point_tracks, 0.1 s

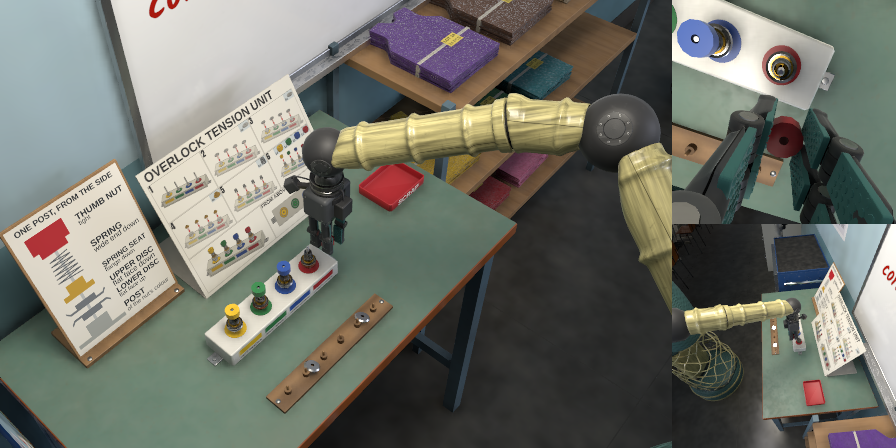R -17 26 1511, 0 66 75, 60 -60 53, 23. Camera 1291, -1 -67 -75
0: (325.9, 194.5, 1.421)
1: (319.6, 242.7, 1.500)
2: (332.8, 229.6, 1.522)

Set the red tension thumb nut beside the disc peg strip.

0: (344.7, 205.3, 1.428)
1: (341.3, 249.5, 1.513)
2: (347.5, 243.4, 1.523)
